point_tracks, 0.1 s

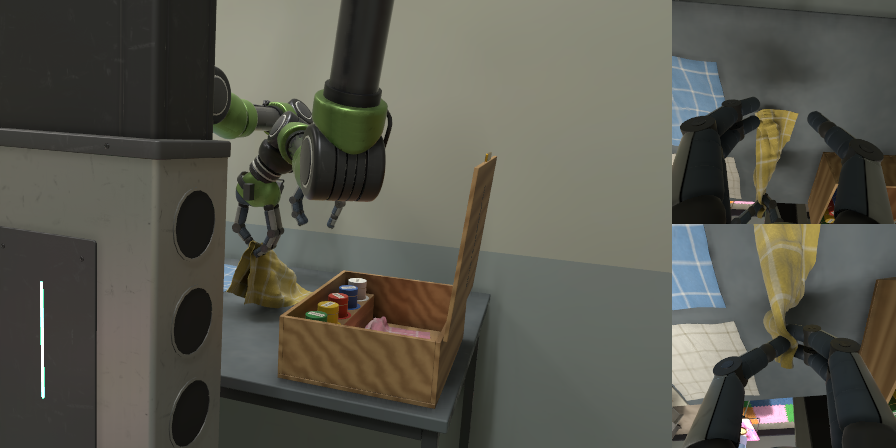R -158 49 1204, -6 98 18, 93 12 -35, 0, tips 0 -2 140, 12 9 145, -12 10 145. L -45 -10 1408, -5 98 19, 93 11 -34, 53, tips 0 35 146, 12 -34 147, -12 -35 147. Base. Camera 1200, 5 -98 -18
0: (257.1, 187.3, 1.182)
1: (250.7, 247.0, 1.207)
2: (259.7, 248.3, 1.200)
3: (0.000, -0.002, 0.140)
4: (0.012, 0.009, 0.145)
5: (-0.012, 0.010, 0.145)
10: (318.0, 167.0, 1.385)
11: (330.4, 220.6, 1.396)
12: (301.3, 217.1, 1.421)
13: (0.000, 0.035, 0.146)
14: (0.012, -0.034, 0.147)
15: (-0.012, -0.035, 0.147)
base: (0.000, 0.000, 0.000)

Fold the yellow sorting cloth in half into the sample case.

0: (257.0, 187.3, 1.182)
1: (250.6, 247.0, 1.207)
2: (259.6, 248.3, 1.200)
3: (0.000, 0.011, 0.133)
4: (0.012, -0.004, 0.138)
5: (-0.012, -0.004, 0.139)
10: (308.9, 174.9, 1.373)
11: (319.5, 228.8, 1.384)
12: (293.7, 225.6, 1.405)
13: (0.000, 0.030, 0.146)
14: (0.012, -0.029, 0.147)
15: (-0.012, -0.030, 0.147)
